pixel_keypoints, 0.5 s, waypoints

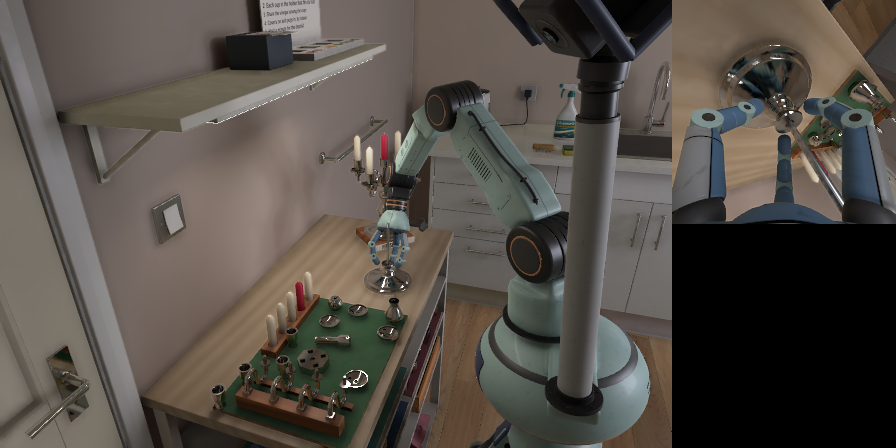R 154 110 1402, -14 99 -3, -37 -7 -93, 52, tips 0 -34 146, 30 17 147, -29 18 147. Base. Camera 775, -4 -90 -43

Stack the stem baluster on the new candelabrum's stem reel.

R557470490556531492549532498t500500501i499500500m500500500 B500500500
